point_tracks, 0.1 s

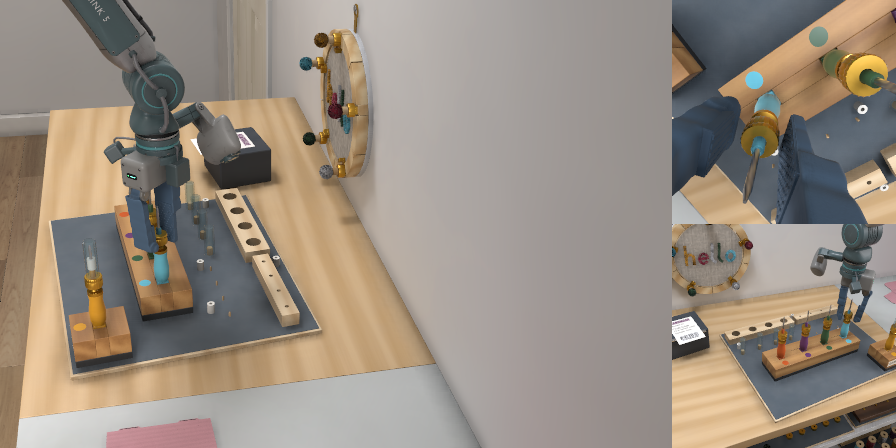R -264 15 1318, -3 86 50, 50 -42 76, 33. Base. Camera 822, 4 -86 -51
0: (158.7, 163.1, 1.258)
1: (153.0, 240.3, 1.298)
2: (175.2, 225.6, 1.338)
base: (0.000, 0.000, 0.000)

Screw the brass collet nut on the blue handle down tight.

0: (153.6, 162.8, 1.259)
1: (156.0, 241.2, 1.297)
2: (162.9, 223.7, 1.343)
